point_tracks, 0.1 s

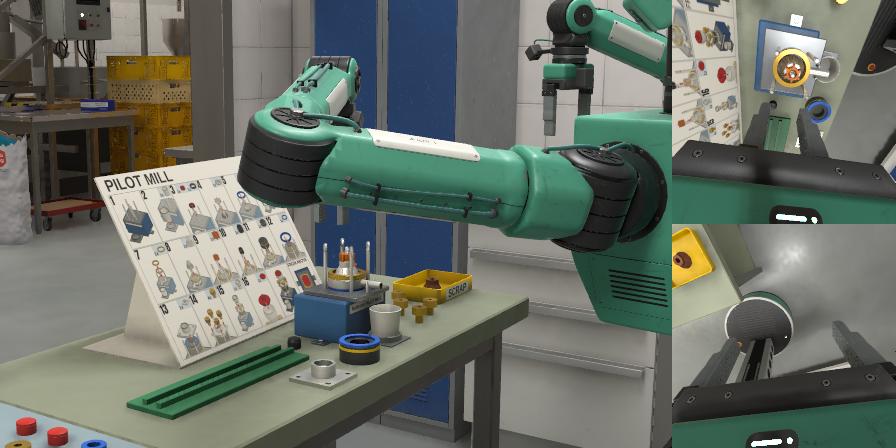R 441 -184 1857, 0 99 17, 69 -12 71, 110. L -7 -13 1504, 0 98 17, 82 10 -56, 32. Camera 440, 0 -99 -17
0: (568.2, 63.1, 1.836)
1: (547.4, 128.5, 1.810)
2: (582.9, 125.0, 1.903)
10: (330.6, 137.2, 1.483)
11: (344.6, 216.3, 1.489)
12: (317.0, 213.1, 1.518)

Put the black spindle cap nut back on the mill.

0: (567.7, 63.0, 1.836)
1: (546.9, 128.5, 1.810)
2: (582.4, 124.9, 1.902)
10: (308.5, 158.3, 1.456)
11: (322.9, 238.8, 1.462)
12: (295.3, 235.2, 1.491)
